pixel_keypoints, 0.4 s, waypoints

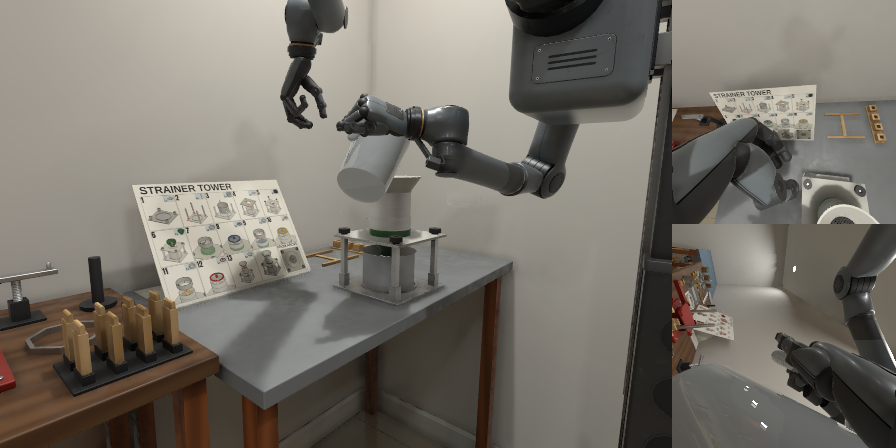R 4 -176 772, -84 31 44, -54 -55 -64, 0, tips 68 96 78, 25 45 62, 6 43 53, -14 42 48. L -52 -258 942, 54 81 22, 83 -48 -28, 26, tips 17 -25 123, 25 -67 125, 6 -68 124, -13 -40 66. Base. Camera 312, 0 -99 -15

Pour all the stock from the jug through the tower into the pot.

R557326509506370506500359507t499499501i500501497m500504499r500502499 L450275500487331499469349501t500500500i500499500m500500500r500500500 B500500500
